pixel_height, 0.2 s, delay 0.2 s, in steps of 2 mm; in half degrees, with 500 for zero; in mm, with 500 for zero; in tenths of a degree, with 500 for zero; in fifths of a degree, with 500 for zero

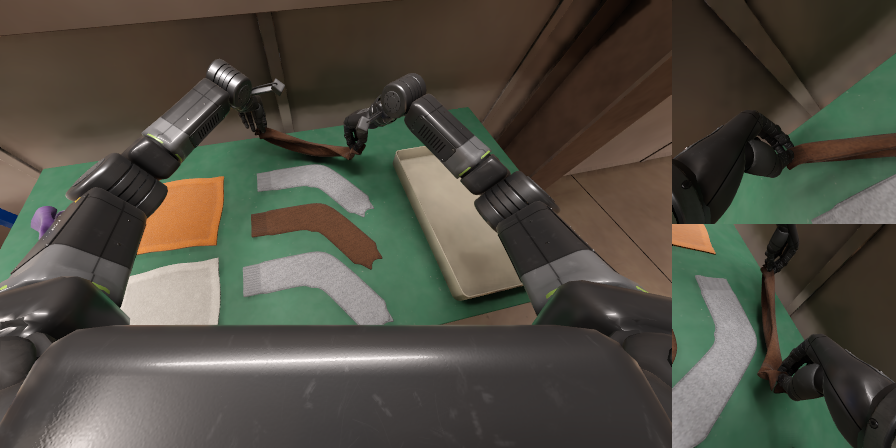R 57 478 522, 0 100 -1, -70 1 71, 0, tips 12 46 121, 17 58 125, 3 56 125, -12 51 122, -27 53 109. L -235 479 608, 0 100 -1, 16 0 -99, 0, tips 18 -43 123, 23 -56 126, 5 -53 125, -12 -48 122, -28 -50 109. Base. Head 0 60. Camera 1406, 0 88 48, 100 0 0

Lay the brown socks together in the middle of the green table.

R356155473499500500500t507524487i503480491m502491496r500500500l500500500 L257133473500500500500t502472485i497522491m500509495r500501500l500501500 B500500500
